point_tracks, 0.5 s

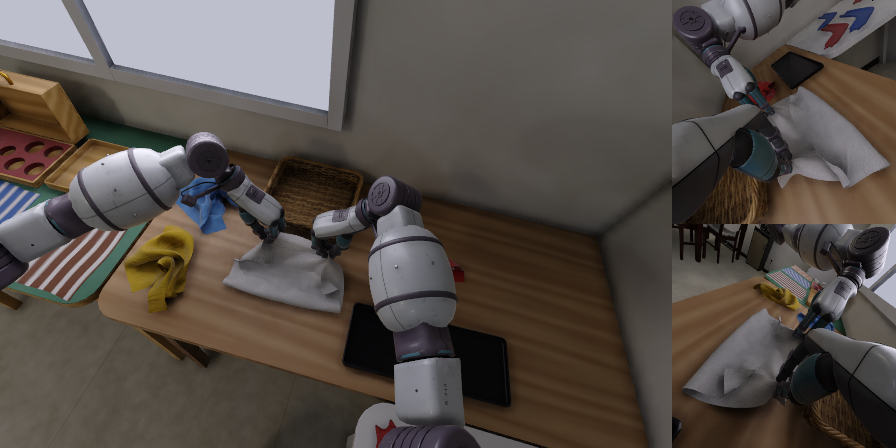R -14 69 837, -7 58 82, -97 -23 9, 0, tips 23 53 153, 30 71 154, 6 64 155. L -183 27 850, -8 57 82, -96 -26 9, 0, tips 22 -51 154, 30 -69 154, 5 -62 155. Base. Camera 777, 7 -58 -81
0: (332.1, 223.1, 0.739)
1: (333.2, 251.1, 0.836)
2: (325.6, 249.3, 0.838)
3: (0.023, 0.053, 0.153)
4: (0.030, 0.071, 0.154)
5: (0.006, 0.064, 0.155)
10: (259.2, 205.0, 0.752)
11: (260.7, 232.6, 0.851)
12: (268.0, 234.6, 0.849)
13: (0.022, -0.051, 0.154)
14: (0.030, -0.069, 0.154)
15: (0.005, -0.062, 0.155)
base: (0.000, 0.000, 0.000)

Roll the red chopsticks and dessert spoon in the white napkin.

0: (331.3, 222.9, 0.730)
1: (332.6, 251.4, 0.827)
2: (324.8, 249.5, 0.829)
3: (0.023, 0.066, 0.148)
4: (0.030, 0.063, 0.151)
5: (0.006, 0.058, 0.152)
10: (258.1, 205.2, 0.743)
11: (259.8, 233.1, 0.842)
12: (267.1, 235.1, 0.840)
13: (0.023, -0.066, 0.148)
14: (0.030, -0.061, 0.152)
15: (0.006, -0.055, 0.152)
